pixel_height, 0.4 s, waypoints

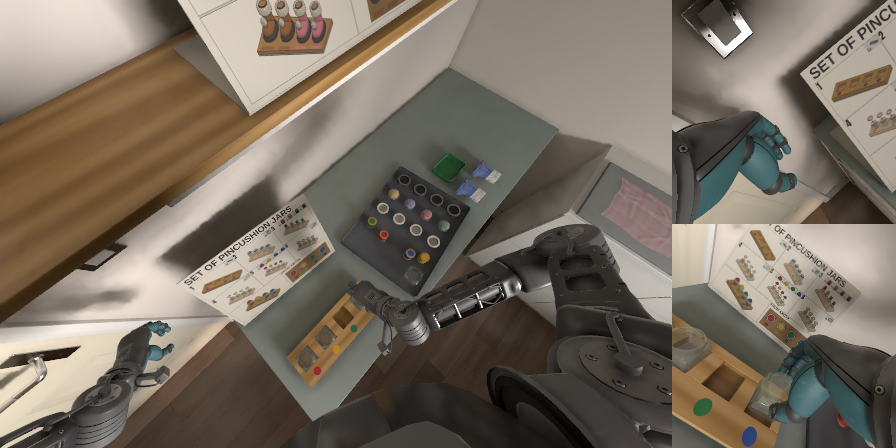R 80 754 37, 0 100 0, -74 0 68, 43, tips 15 17 124, 23 74 125, 6 75 125, -10 43 56. L -450 663 -69, -2 100 0, 58 1 -81, 29, tips 15 -25 124, 24 -69 125, 6 -69 126, -10 -40 66. Base. Head -19 69. Camera 872, 0 93 36, 100 0 0

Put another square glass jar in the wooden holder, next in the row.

R344315109500503500485t502529493i498486497m500485496r500499501 L165338209500500500501t500500500i500500501m500500500r500500500 B500500500 E500500
